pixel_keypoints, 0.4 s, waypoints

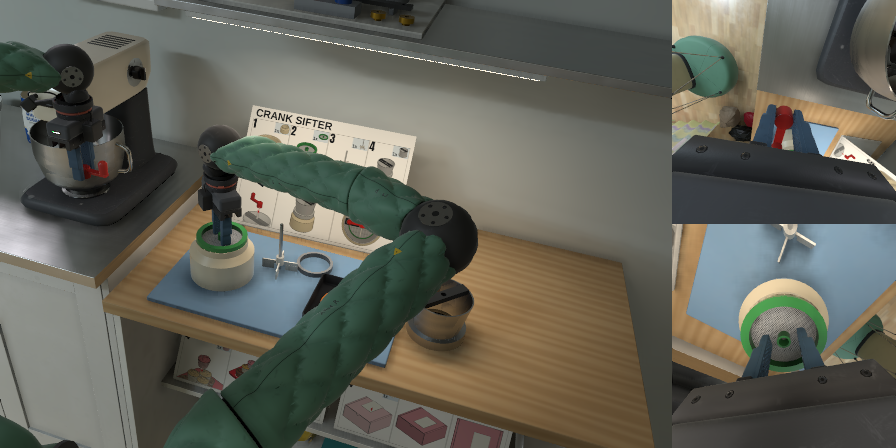R -246 22 1300, -9 83 55, 49 52 -70, 36. L -502 -106 1201, -9 83 55, 28 -51 81, 23. Camera 872, 9 -83 -55

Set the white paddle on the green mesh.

R404412487399477488408496488 L240336500251416492246422508
